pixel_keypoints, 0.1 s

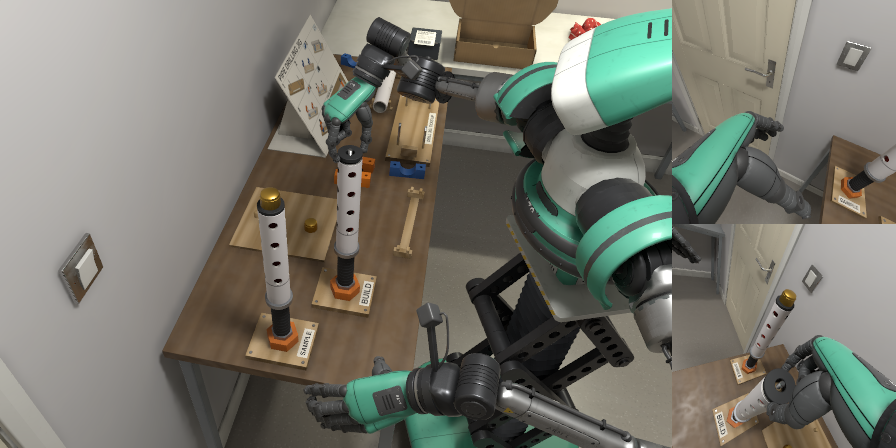R 26 -139 1103, 7 81 59, -87 34 -36, 31, tips 14 14 124, 15 75 125, 7 45 63, -10 43 56, -22 42 51. L 15 233 863, -33 5 94, 88 -33 33, 96, tips 15 12 123, 21 -106 124, 4 -106 125, -13 -107 122, -28 -104 102. Base. Camera 1114, 1 -71 -70

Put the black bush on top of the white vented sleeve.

R509303499525385500500397498t500498500i500501500m500499500r500500500l501499500 L541756500 B500500500
